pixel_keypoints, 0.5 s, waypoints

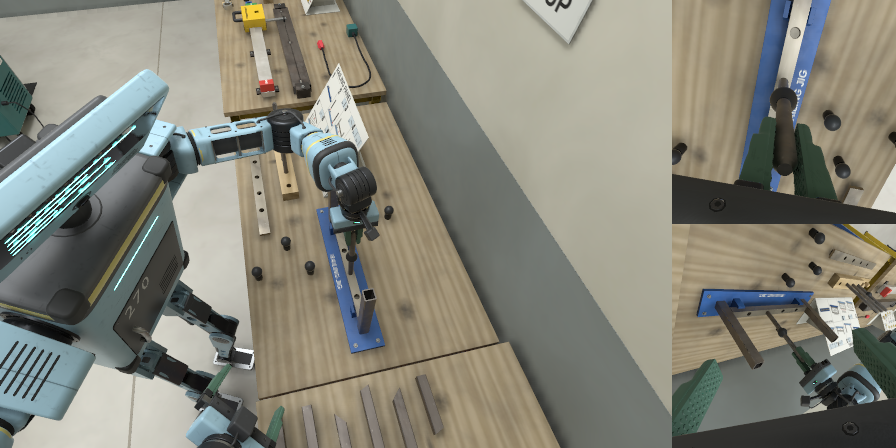R -148 296 655, 12 -25 96, -76 -64 -7, 110. L 44 40 988, 0 59 81, -98 18 -13, 16. Base. Camera 1088, 0 -57 -82

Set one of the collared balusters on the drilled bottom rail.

R387836499 L516480505512523505519521503 B500500500
